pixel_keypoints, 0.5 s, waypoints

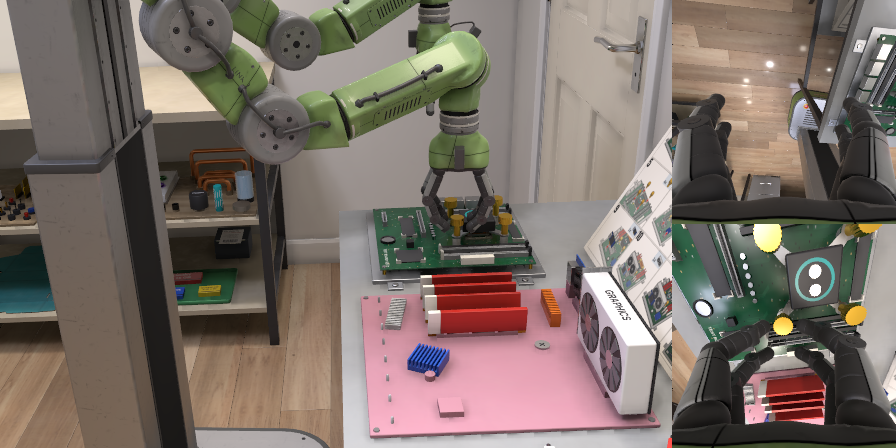R 195 -7 1276, 5 92 39, 99 1 -13, 29, tips 18 -22 147, 18 22 147, -18 20 146, -18 -20 146. L 191 -248 1569, 4 91 40, 6 40 -91, 126, tips 18 74 147, 18 -74 147, -18 -74 147, -18 74 147. Base. Camera 588, -4 -91 -41

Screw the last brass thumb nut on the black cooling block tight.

R628380503617493490637482513t500500500i500500500m500501500r500498501 L596220500602326500589298500 B500501500
